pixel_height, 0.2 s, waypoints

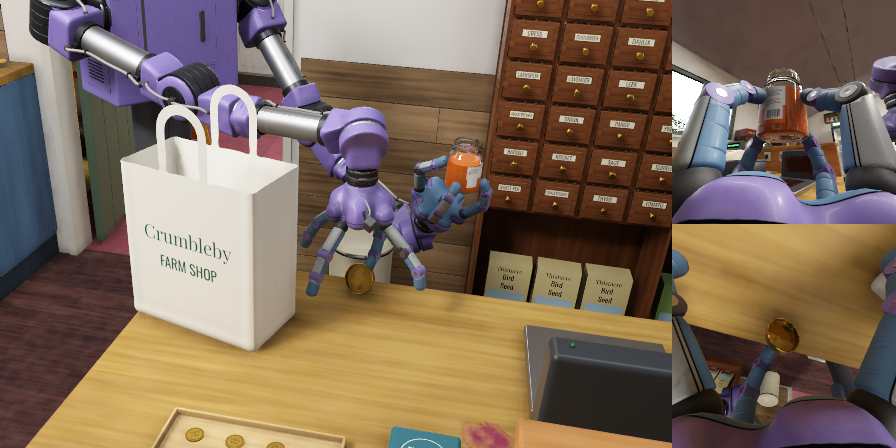R 75 677 1190, 3 100 -3, -78 4 63, 195, tips 0 -137 159, 139 0 161, 0 138 162, -30 1 180. L 286 544 1369, 22 -81 -54, -88 -40 24, 71, tips 0 44 179, 45 0 178, 0 -47 178, -43 0 178. Camera 732, 2 44 90, 100 -4 0

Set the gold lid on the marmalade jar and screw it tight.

R356268057501499500500t500500500i501500499m500500500r500500500 L461172189500500500485t502468485i453509472m501541482r532498485
